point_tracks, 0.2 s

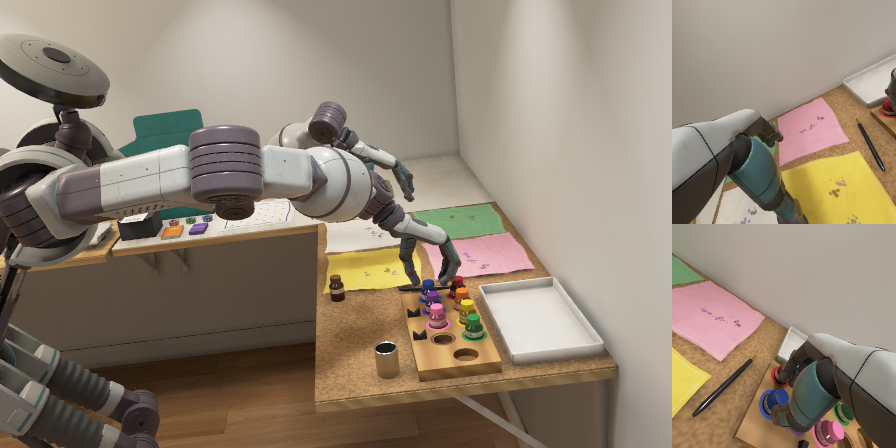R 214 121 1565, 13 93 35, 99 -13 -3, 41, tips 21 27 153, 30 89 155, 6 89 154. L 124 -63 1787, 13 93 34, -97 19 -17, 119, tips 22 14 152, 30 -130 154, 6 -130 154. Base. Camera 759, -13 -93 -34
0: (423.7, 227.4, 1.523)
1: (415.0, 277.4, 1.566)
2: (441.5, 274.0, 1.564)
3: (0.021, 0.027, 0.153)
4: (0.030, 0.089, 0.155)
5: (0.006, 0.089, 0.154)
10: (377.4, 154.7, 1.746)
11: (356.7, 204.0, 1.775)
12: (407.3, 194.0, 1.799)
13: (0.022, 0.014, 0.152)
14: (0.030, -0.130, 0.154)
15: (0.006, -0.130, 0.154)
base: (0.000, 0.000, 0.000)

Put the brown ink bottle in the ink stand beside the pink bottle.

0: (420.1, 217.2, 1.517)
1: (411.5, 267.7, 1.561)
2: (438.0, 264.3, 1.559)
10: (377.3, 154.7, 1.746)
11: (356.7, 203.9, 1.775)
12: (407.3, 193.9, 1.799)
